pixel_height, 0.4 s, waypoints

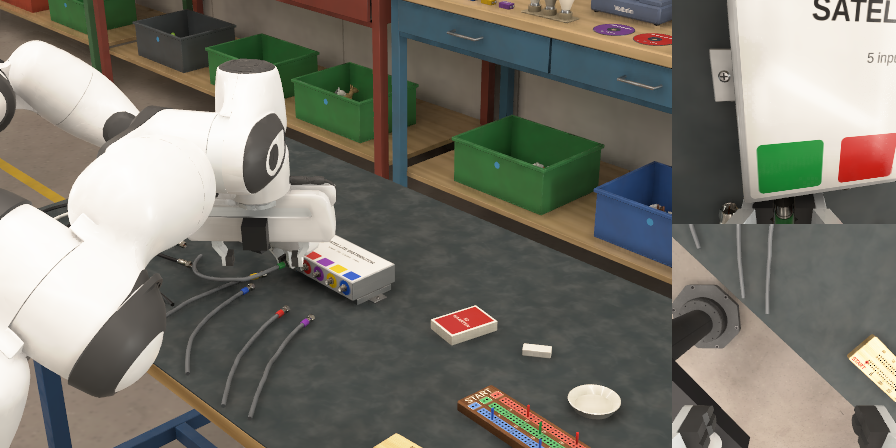R -121 699 1345, 0 99 12, 100 1 -7, 80. L -117 930 1778, 27 96 -1, 63 -18 -75, 11. Camera 968, -1 44 90, 100 3 0

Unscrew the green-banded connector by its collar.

R262256269500500500500 L285258037477499480496
